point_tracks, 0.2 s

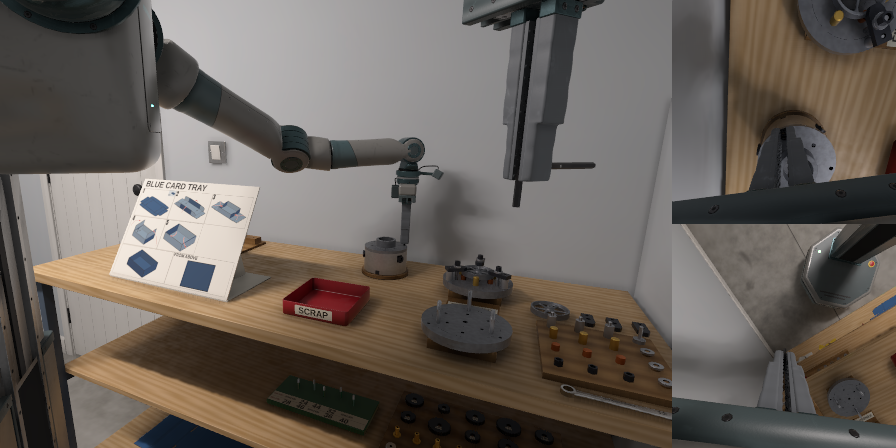R 156 -47 314, -1 98 21, -42 -20 89, 4. L 204 44 1145, -1 98 21, -17 20 -96, 9. Base. Camera 390, 1 -98 -21
0: (545.2, 2.9, 0.289)
1: (539.4, 165.7, 0.304)
2: (513.7, 163.7, 0.325)
10: (405.8, 197.7, 1.120)
11: (403.7, 239.0, 1.131)
12: (403.6, 236.6, 1.159)
base: (0.000, 0.000, 0.000)

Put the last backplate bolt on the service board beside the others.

0: (544.9, 2.6, 0.289)
1: (536.7, 165.3, 0.305)
2: (515.6, 163.7, 0.323)
10: (405.8, 193.2, 1.117)
11: (403.6, 234.3, 1.133)
12: (403.6, 232.7, 1.152)
